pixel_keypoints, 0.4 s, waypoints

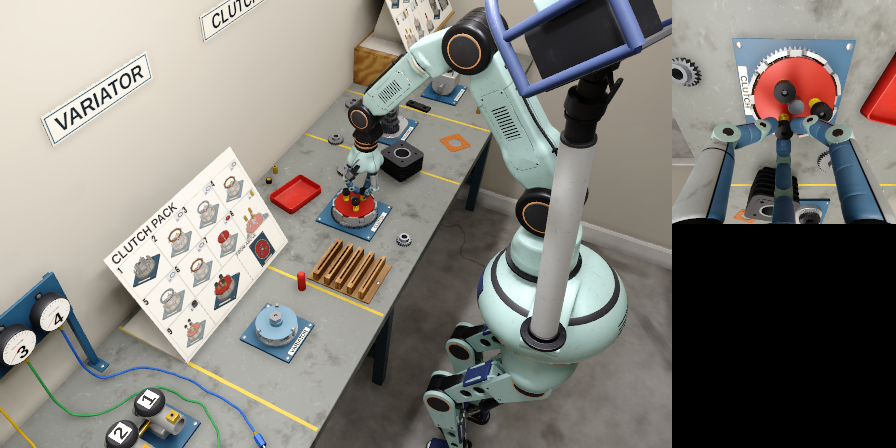R 75 -94 1550, -1 70 72, -54 -61 58, 16, tips 0 -16 146, 14 9 146, -14 7 146. Base. Camera 1111, 0 -71 -71

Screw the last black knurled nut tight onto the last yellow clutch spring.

R528396500525451502528443497t500512494i486492492m516491491 B500500500
